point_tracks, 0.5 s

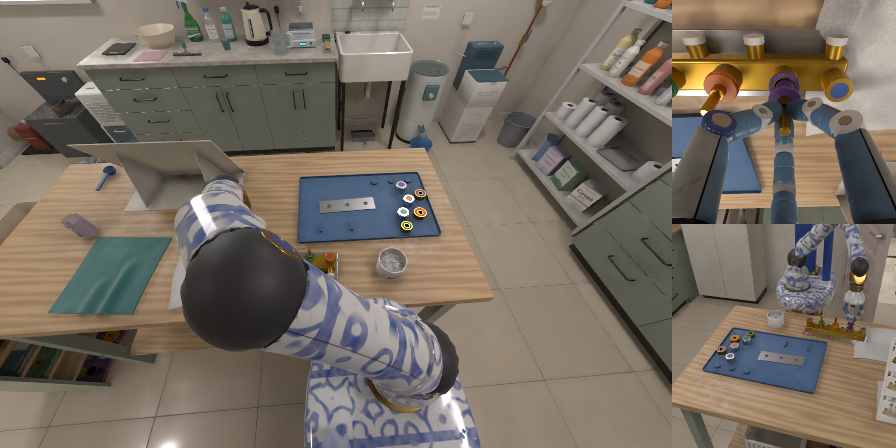R -218 68 687, 0 51 86, -87 -43 26, 5, tips 0 -11 146, 10 6 147, -7 4 146. Base. Head -4 54. Camera 1588, 0 -59 -81
0: (244.7, 225.8, 0.583)
1: (261.8, 248.8, 0.684)
2: (255.0, 244.9, 0.690)
3: (0.000, -0.011, 0.146)
4: (0.010, 0.006, 0.147)
5: (-0.007, 0.004, 0.146)
base: (0.000, 0.000, 0.000)
head: (-0.070, 0.943)

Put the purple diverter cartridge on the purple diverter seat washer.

0: (247.1, 229.9, 0.598)
1: (262.8, 251.5, 0.699)
2: (257.4, 248.3, 0.704)
3: (0.001, 0.000, 0.141)
4: (-0.002, -0.004, 0.139)
5: (0.001, -0.001, 0.141)
